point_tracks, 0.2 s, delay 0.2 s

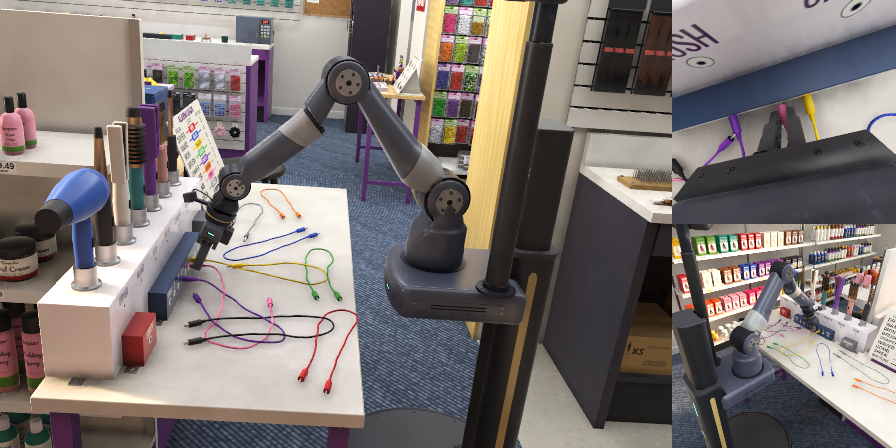R -328 93 1472, -44 84 31, -1 -35 94, 11. Base. Camera 661, 7 -94 -35
0: (216.5, 219.4, 1.434)
1: (196.2, 264.6, 1.458)
2: (198.9, 259.3, 1.487)
base: (0.000, 0.000, 0.000)

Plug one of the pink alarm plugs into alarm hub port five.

0: (216.0, 219.9, 1.435)
1: (195.0, 263.7, 1.462)
2: (196.7, 260.3, 1.481)
